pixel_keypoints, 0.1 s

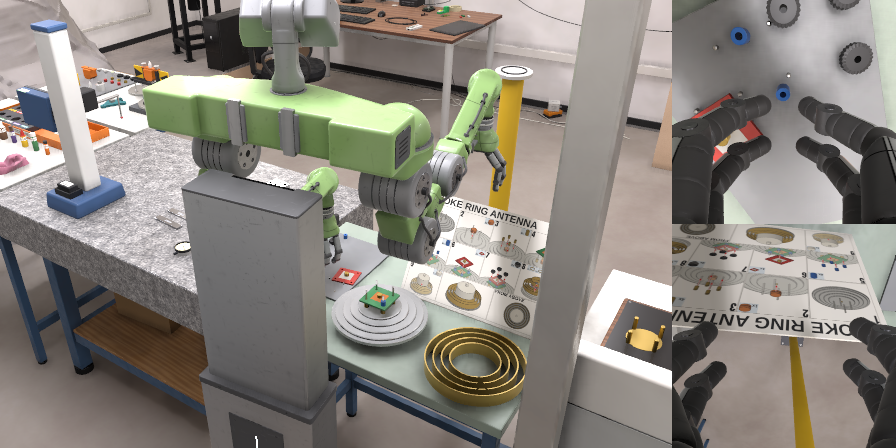R 369 -117 1761, 2 86 50, -88 -22 41, 100, tips 18 -58 146, 18 58 147, -18 58 147, -18 -58 147. L -31 101 1982, 2 86 50, -54 -41 73, 20, tips 18 18 147, 18 -18 146, -18 -18 146, -18 18 146. Base. Camera 1139, -2 -86 -50

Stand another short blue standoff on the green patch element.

R642369500661439499615426501t500500501i500500500m500500500r500500500 L487506505485552506493564503t500500500i500500500m500500500r500499500 B500500500
